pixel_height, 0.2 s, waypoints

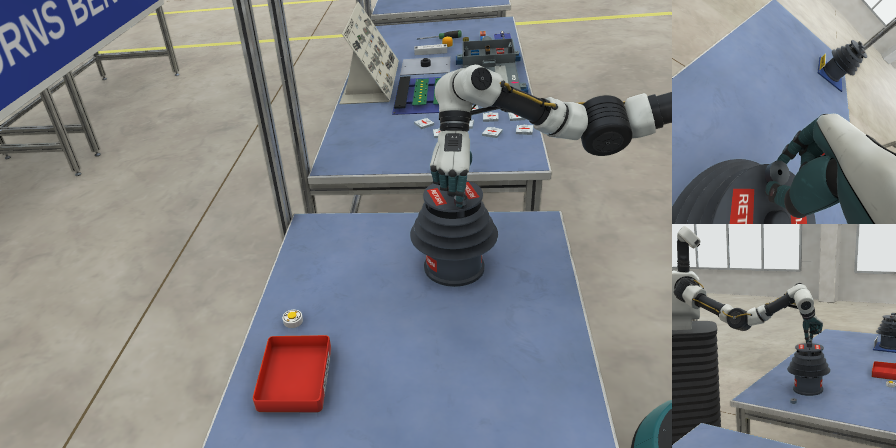R 177 698 1092, 1 100 0, -26 0 -97, 11, tips 17 28 124, 16 64 125, 7 45 63, -10 42 56, -22 42 51. Base. Camera 923, -7 56 83, 99 12 0

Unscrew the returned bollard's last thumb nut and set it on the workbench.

R459196225501500500489t498516496i501484495m500500500r500501500l500500500 B500500500
